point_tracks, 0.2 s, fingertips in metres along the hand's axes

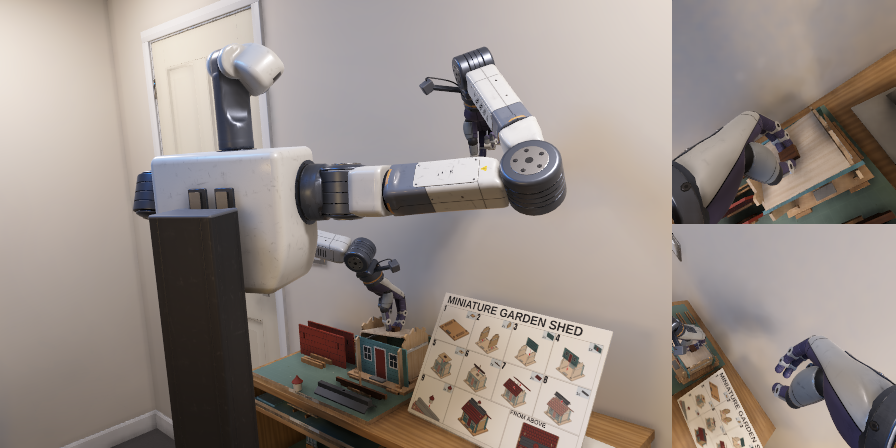R 315 -138 1280, 6 99 15, 38 -16 91, 14, tips 15 32 124, 23 61 126, 6 61 125, -10 40 66, -21 39 59. L 153 274 1545, 2 100 -1, -73 0 -68, 16, tips 16 -32 124, 24 -63 125, 7 -63 125, -10 -43 56, -22 -42 51. Base. Camera 668, -7 -99 -15
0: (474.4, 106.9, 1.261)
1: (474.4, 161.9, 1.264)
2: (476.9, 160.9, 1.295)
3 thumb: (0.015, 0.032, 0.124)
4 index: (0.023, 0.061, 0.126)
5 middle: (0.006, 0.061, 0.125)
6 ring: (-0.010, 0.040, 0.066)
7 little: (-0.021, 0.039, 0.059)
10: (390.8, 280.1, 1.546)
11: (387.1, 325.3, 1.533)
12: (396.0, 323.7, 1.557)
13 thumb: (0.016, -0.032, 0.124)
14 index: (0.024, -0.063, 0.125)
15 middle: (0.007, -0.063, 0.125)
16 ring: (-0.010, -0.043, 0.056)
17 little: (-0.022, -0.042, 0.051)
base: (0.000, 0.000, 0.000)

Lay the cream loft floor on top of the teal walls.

0: (474.0, 106.8, 1.262)
1: (474.0, 161.8, 1.265)
2: (476.5, 160.7, 1.296)
4 index: (0.023, 0.062, 0.126)
5 middle: (0.006, 0.062, 0.125)
6 ring: (-0.010, 0.040, 0.065)
7 little: (-0.022, 0.039, 0.059)
10: (393.2, 281.9, 1.541)
11: (389.1, 326.6, 1.537)
12: (394.3, 325.6, 1.552)
13 thumb: (0.018, -0.060, 0.113)
14 index: (0.022, -0.051, 0.121)
15 middle: (0.006, -0.048, 0.118)
16 ring: (-0.010, -0.043, 0.055)
